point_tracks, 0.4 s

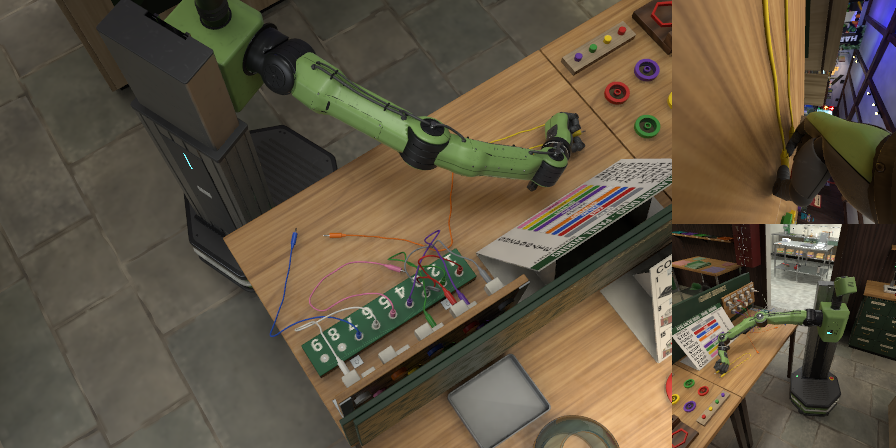R 579 -216 1862, 81 -4 59, -31 -88 37, 6, tips 17 31 107, 18 62 108, 6 43 74, -10 41 66. Base. Camera 2512, -6 -36 -93
0: (544.5, 131.2, 1.791)
1: (579.3, 137.3, 1.857)
2: (574.6, 128.2, 1.867)
3: (0.017, 0.031, 0.107)
4: (0.018, 0.062, 0.108)
5: (0.006, 0.043, 0.074)
6: (-0.010, 0.041, 0.066)
base: (0.000, 0.000, 0.000)

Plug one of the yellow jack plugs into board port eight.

0: (544.2, 131.3, 1.793)
1: (578.2, 136.4, 1.860)
2: (574.7, 129.4, 1.868)
3: (0.017, 0.034, 0.106)
4: (0.019, 0.056, 0.108)
5: (0.006, 0.044, 0.074)
6: (-0.010, 0.041, 0.065)
base: (0.000, 0.000, 0.001)
